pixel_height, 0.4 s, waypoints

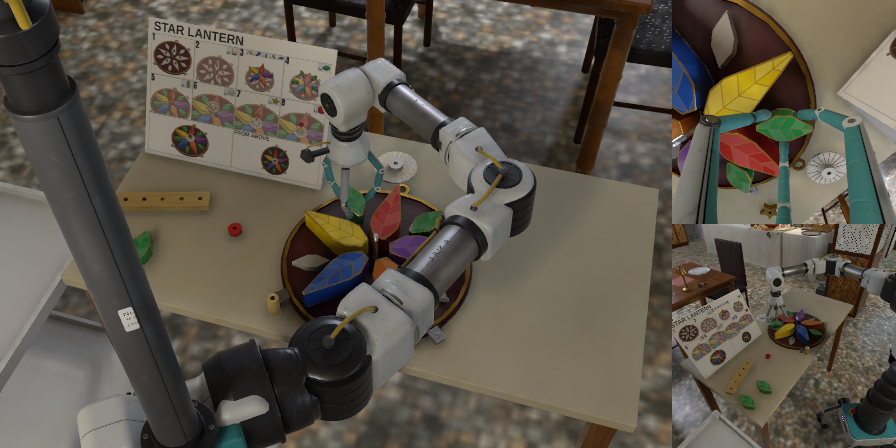R -17 1254 1064, 2 100 0, 20 -1 98, 46, tips 0 -29 199, 25 15 199, -26 15 200. Base. Camera 1304, -3 78 63, 100 4 0

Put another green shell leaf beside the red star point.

R352207034500501500486t500504499i494498499m507496499 B500501500
